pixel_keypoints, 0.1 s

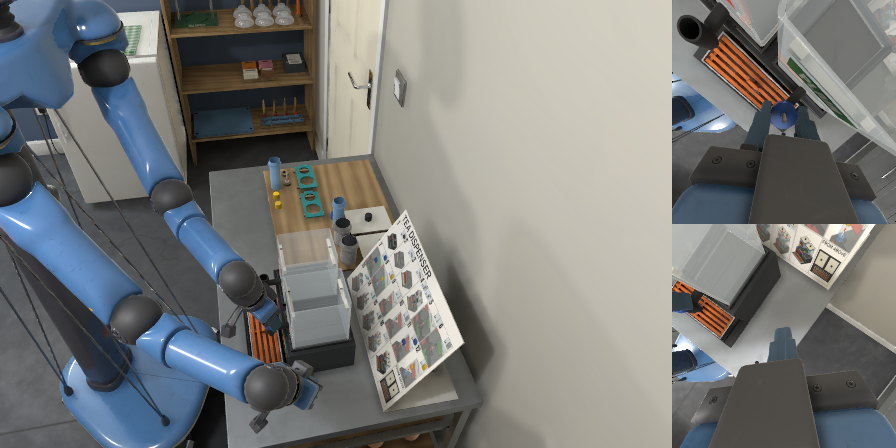R -54 336 1078, 29 26 92, 84 40 -37, 0. L -159 230 1234, 19 53 83, 72 50 -48, 34. Base. Camera 1194, 3 -72 -70

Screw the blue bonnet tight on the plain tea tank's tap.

R452740500469732501478741499 L415606506438652499430630502 B500500500
